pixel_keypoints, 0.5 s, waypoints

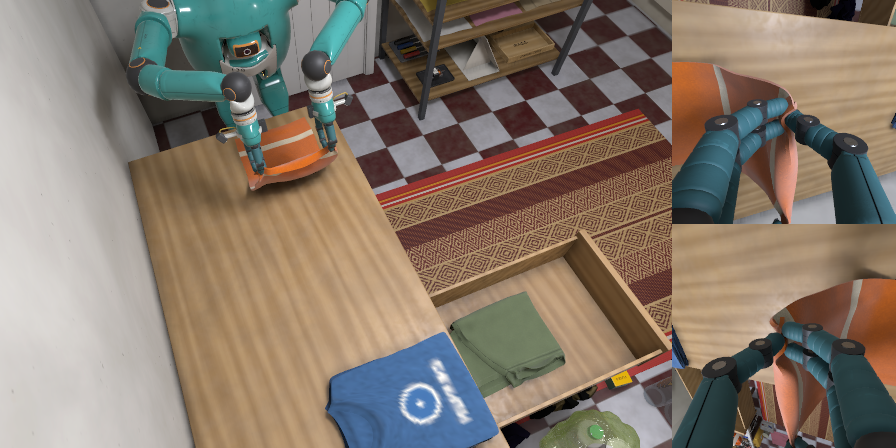R -205 -153 1340, 13 73 67, -33 -61 72, 0, tips 0 -8 146, 12 6 146, -12 7 147. L -17 -220 1383, 13 72 68, 35 61 -71, 0, tips 0 8 145, 12 -5 146, -12 -6 146. Base. Camera 2103, -2 -50 -86

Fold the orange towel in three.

R416379525428436522426430522t500528483i500481490m500477489 L488345524496402522494397522t500474484i500519490m500519490 B500500500
